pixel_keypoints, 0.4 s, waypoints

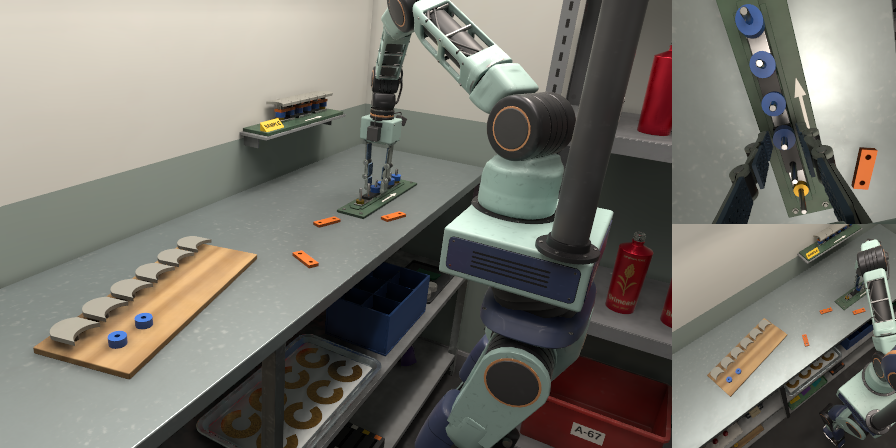R 111 -113 1554, -6 92 38, 86 24 -45, 35. Base. Camera 531, 6 -92 -38

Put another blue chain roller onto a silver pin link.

R543359488528421490549428488 B500500500
